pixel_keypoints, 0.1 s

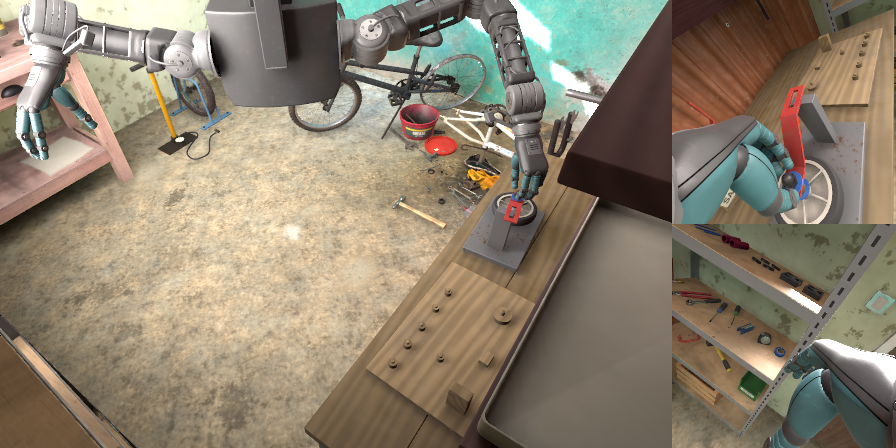R -533 -171 897, 18 75 63, -49 62 -61, 96, tips 15 -12 123, 21 106 124, 4 106 125, -13 107 122. L 461 -86 1138, 5 70 71, -17 -69 70, 24, tips 15 -27 124, 24 -66 125, 6 -67 126, -10 -40 66. Base. Camera 882, -6 -71 -70

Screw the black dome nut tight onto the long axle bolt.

R196284500 L692389500675441497685454503t500499501i500500500m500500500r500500500 B500500500
